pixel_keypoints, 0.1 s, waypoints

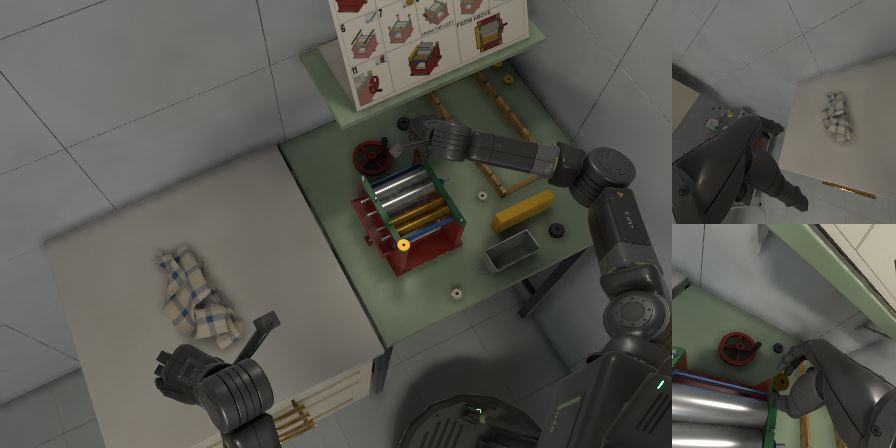R 192 -171 1368, 3 41 91, -20 -89 41, 33, tips 15 23 124, 24 70 125, 7 71 125, -10 41 65, -21 38 58. L -201 237 935, 3 42 91, 89 40 -22, 96, tips 15 12 123, 21 -106 124, 4 -106 125, -13 -107 122, -28 -104 102. Base. Camera 1329, -3 -42 -91

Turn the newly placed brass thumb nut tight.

R587343500587404498577372500t500500500i500499500m500500500r500500501l500500502 L352699500403748500342698500 B500500500
